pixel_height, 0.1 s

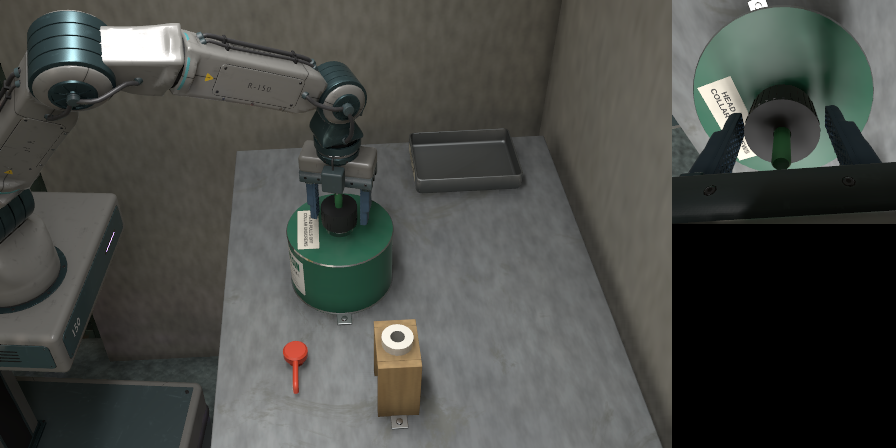R -23 844 938, -1 100 0, 98 1 -22, 69. Camera 993, -2 68 73, 100 3 0

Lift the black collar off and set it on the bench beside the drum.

R339212149500560500500
